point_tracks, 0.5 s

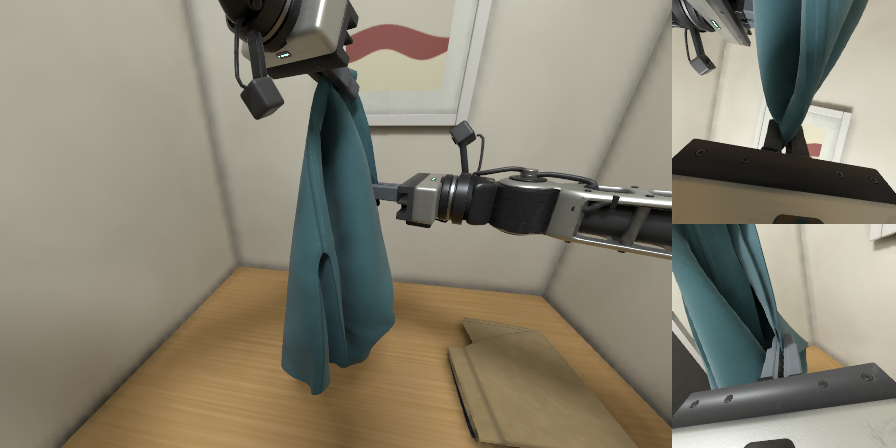R 47 -59 376, -86 -17 49, 52 -33 79, 3. L 13 -184 307, 56 6 83, -80 -24 55, 7. Base. Head 9 23. Camera 544, 0 -92 -39
0: (440.6, 196.0, 0.318)
1: (359.9, 189.5, 0.367)
2: (365.7, 186.6, 0.386)
10: (277.3, 16.9, 0.208)
11: (337.0, 89.5, 0.315)
12: (353.0, 87.7, 0.300)
base: (0.000, 0.000, 0.000)
head: (0.151, 0.402)

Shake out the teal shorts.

0: (440.7, 196.0, 0.318)
1: (360.3, 189.3, 0.368)
2: (365.3, 186.7, 0.384)
10: (277.1, 15.9, 0.207)
11: (336.8, 89.1, 0.314)
12: (353.1, 87.2, 0.299)
